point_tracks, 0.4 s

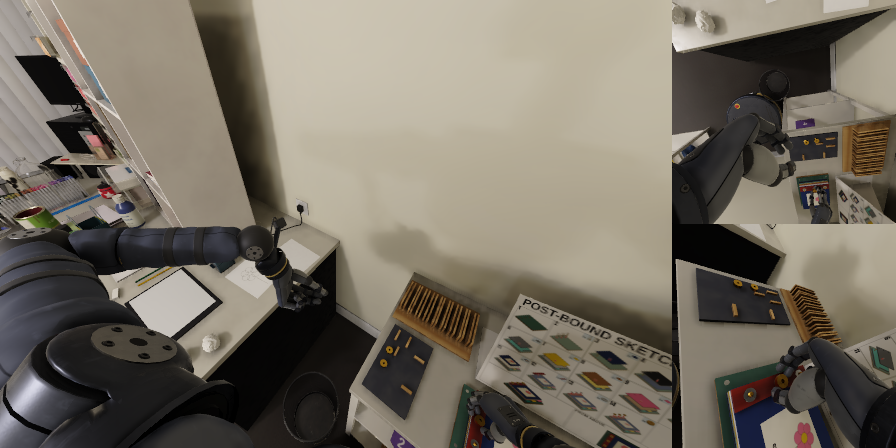R 364 498 568, 1 77 63, -16 -63 76, 23, tips 15 28 124, 24 66 125, 6 66 125, -10 41 61, -21 40 55. L -43 181 572, 87 44 24, 48 -64 -60, 17, tips 15 -31 125, 24 -62 126, 6 -63 125, -10 -40 66, -21 -39 60. Base. Camera 809, 0 -77 -64
0: (500.6, 407.7, 0.491)
1: (484.4, 430.8, 0.551)
2: (473.3, 408.8, 0.584)
3: (0.015, 0.028, 0.124)
4: (0.024, 0.066, 0.125)
5: (0.006, 0.066, 0.125)
6: (-0.010, 0.041, 0.061)
7: (-0.021, 0.040, 0.055)
10: (274.5, 275.9, 0.543)
11: (321.5, 290.6, 0.561)
12: (315.2, 297.0, 0.583)
13: (0.015, -0.031, 0.125)
14: (0.024, -0.062, 0.126)
15: (0.006, -0.063, 0.125)
16: (-0.010, -0.040, 0.066)
17: (-0.021, -0.039, 0.060)
base: (0.000, 0.000, 0.000)

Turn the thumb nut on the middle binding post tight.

0: (502.6, 407.7, 0.491)
1: (488.8, 428.5, 0.554)
2: (472.1, 410.4, 0.581)
4: (0.023, 0.066, 0.125)
6: (-0.010, 0.041, 0.064)
7: (-0.021, 0.040, 0.058)
10: (274.5, 275.8, 0.544)
11: (321.5, 290.6, 0.561)
12: (315.2, 296.9, 0.583)
13: (0.016, -0.032, 0.124)
